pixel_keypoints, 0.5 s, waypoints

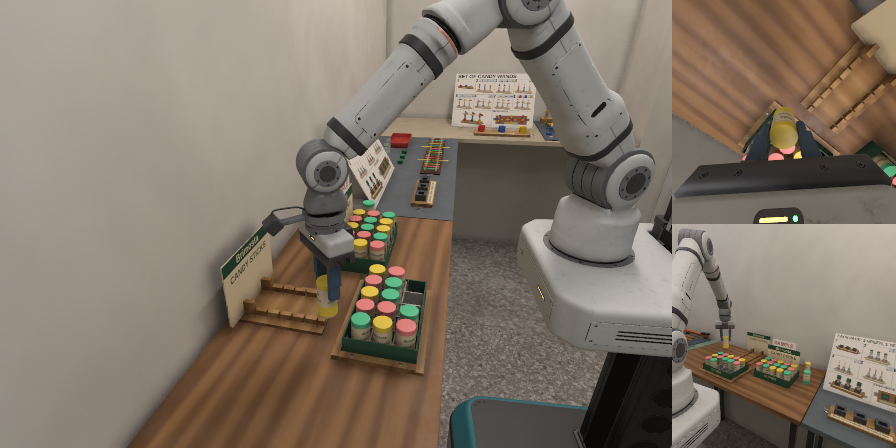R -14 111 714, 3 89 45, -49 -38 79, 35. Base. Camera 569, -4 -89 -45

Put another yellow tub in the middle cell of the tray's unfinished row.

R580479574585574574569556564 B500500500
